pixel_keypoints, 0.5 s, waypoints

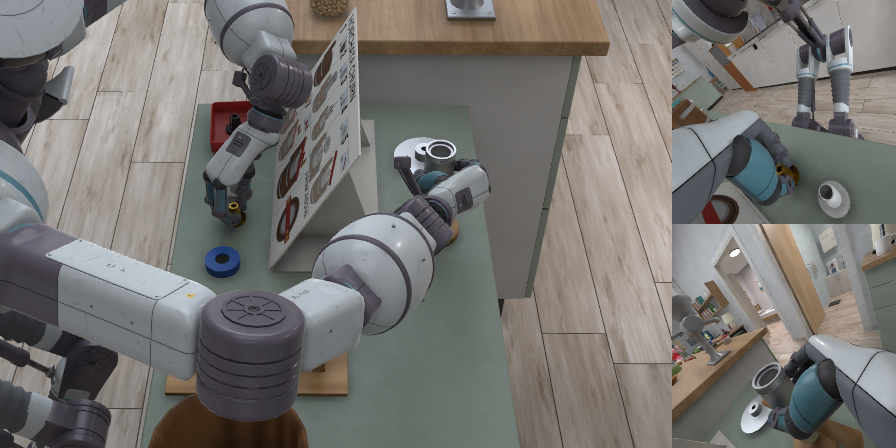R 177 -85 1689, -23 -24 94, 96 -19 18, 41, tips 24 26 153, 30 87 154, 6 88 154. L -183 -29 1785, 0 72 69, 63 -54 56, 11, tips 21 -41 153, 30 -74 154, 6 -71 154. Base. Camera 2013, 0 -72 -70

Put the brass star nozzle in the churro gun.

R627451504589433504614426503t503550480i499467488m500482494 L401352471410429471402437474t502478493i499516494m501507497 B500500500
